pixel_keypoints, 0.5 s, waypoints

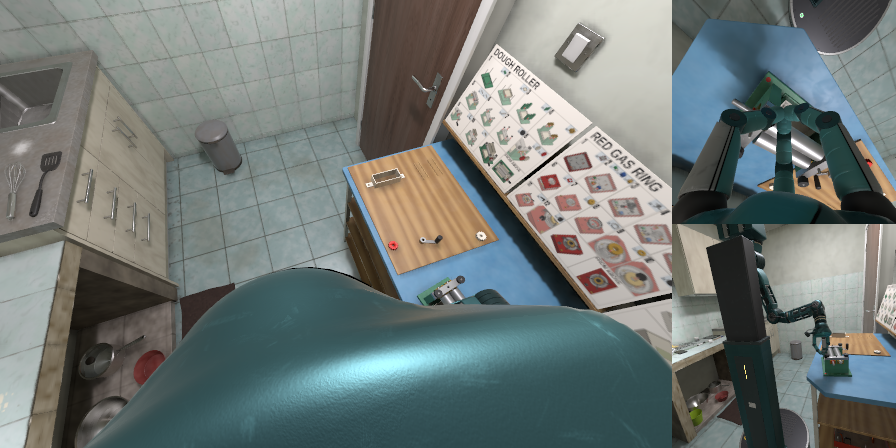R 372 337 693, 1 47 88, -62 -69 37, 0, tips 0 -8 149, 6 4 151, -5 3 152. Base. Camera 892, 0 -47 -88

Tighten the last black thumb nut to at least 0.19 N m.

R661673482646687479626668490t500482503i518510502m481511501 B500500500
